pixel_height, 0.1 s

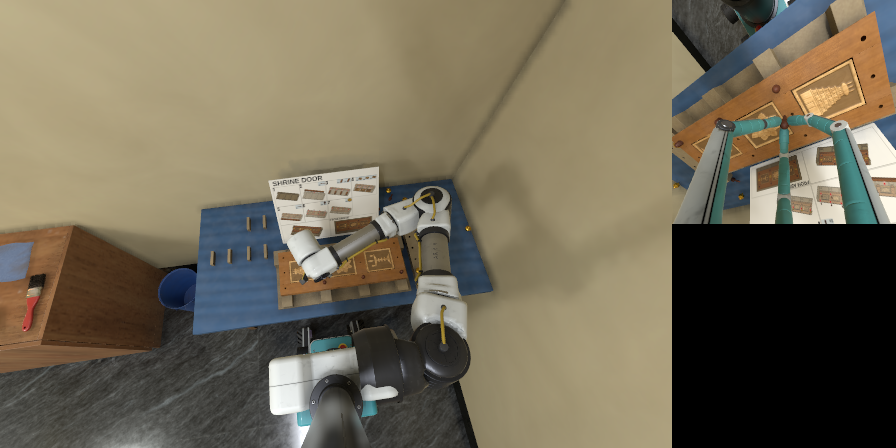R -49 1027 315, 14 98 11, -62 0 79, 9, tips 0 -11 199, 10 6 199, -9 5 199. Base. Camera 1156, 0 90 43, 100 0 0

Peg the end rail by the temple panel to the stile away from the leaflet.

R305273129500500501491t500513495i483489492m515491494
